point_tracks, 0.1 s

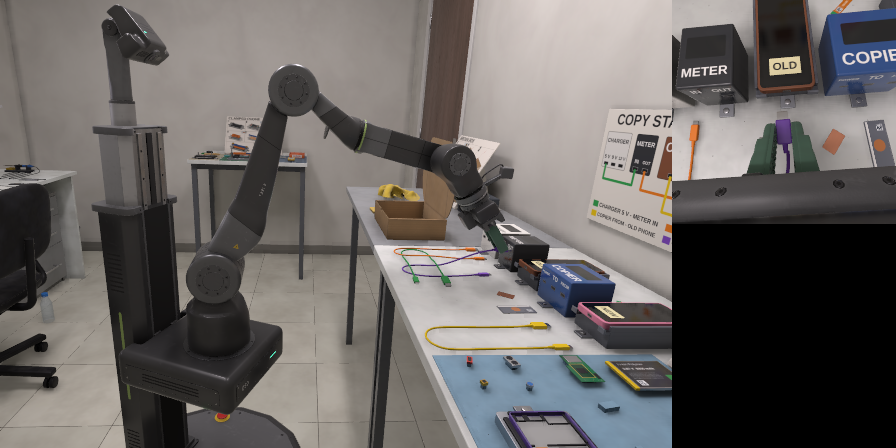R 370 48 947, 54 80 27, 7 28 -96, 15. Base. Camera 382, 4 -96 -27
0: (474.4, 201.2, 0.915)
1: (495.1, 241.7, 0.964)
2: (501.9, 246.7, 0.931)
base: (0.000, 0.000, 0.000)

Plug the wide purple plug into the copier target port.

0: (486.2, 207.3, 0.870)
1: (508.9, 250.6, 0.911)
2: (513.3, 253.8, 0.892)
